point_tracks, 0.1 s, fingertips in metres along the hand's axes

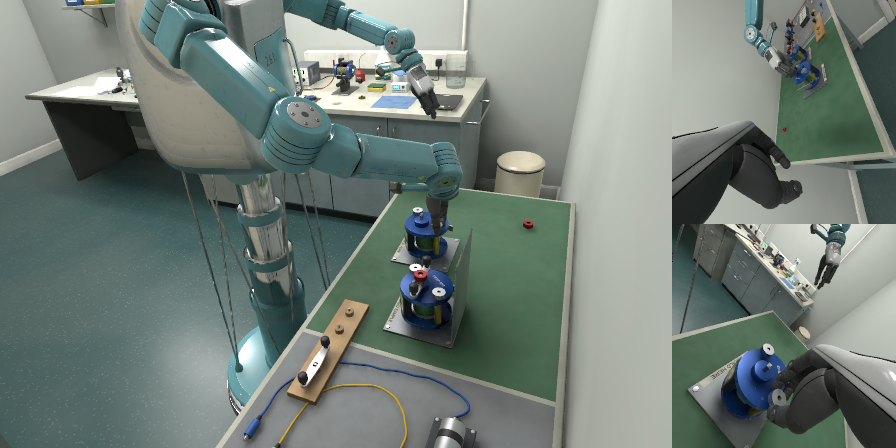R 229 0 1001, 10 84 54, 32 -54 78, 15, tips 14 29 124, 25 59 125, 6 58 125. L 277 -326 1303, 41 72 56, -25 -50 83, 11, tips 16 -28 124, 16 -65 125, 6 -43 74. Base. Camera 656, -9 -84 -53
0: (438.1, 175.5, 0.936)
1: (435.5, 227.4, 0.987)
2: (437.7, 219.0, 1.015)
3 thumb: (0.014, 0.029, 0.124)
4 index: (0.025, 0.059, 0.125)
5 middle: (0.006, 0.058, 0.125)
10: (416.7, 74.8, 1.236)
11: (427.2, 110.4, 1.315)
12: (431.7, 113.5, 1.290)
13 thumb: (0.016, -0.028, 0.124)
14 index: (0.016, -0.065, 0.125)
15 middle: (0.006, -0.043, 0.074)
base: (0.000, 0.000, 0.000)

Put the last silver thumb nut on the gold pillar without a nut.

0: (438.6, 175.7, 0.936)
1: (435.4, 225.7, 0.993)
2: (439.1, 221.2, 1.007)
3 thumb: (0.017, 0.039, 0.122)
4 index: (0.023, 0.052, 0.123)
5 middle: (0.006, 0.055, 0.123)
14 index: (0.015, -0.065, 0.125)
